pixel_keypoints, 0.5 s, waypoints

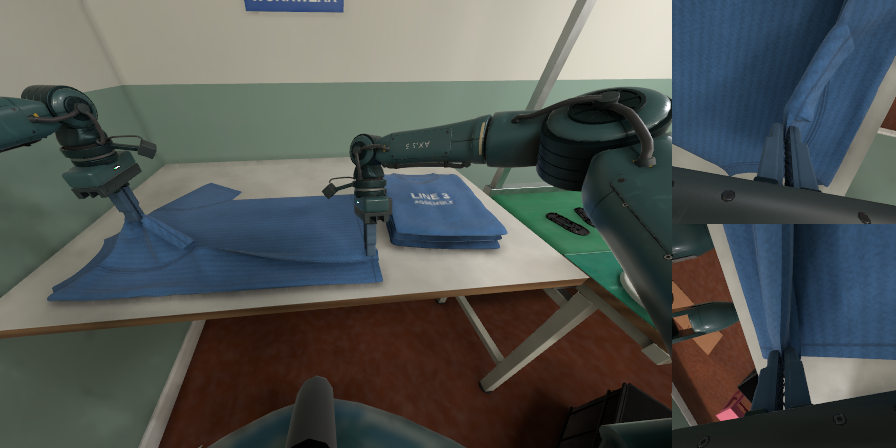R 75 57 496, 4 97 23, -10 -22 97, 4. L -436 -21 485, 0 79 61, 11 61 -79, 4. Base. Head -4 38. Camera 400, 0 -79 -61

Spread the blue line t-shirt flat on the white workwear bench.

R533468448535554456533550444 L240420411278510418287496433 B532506487
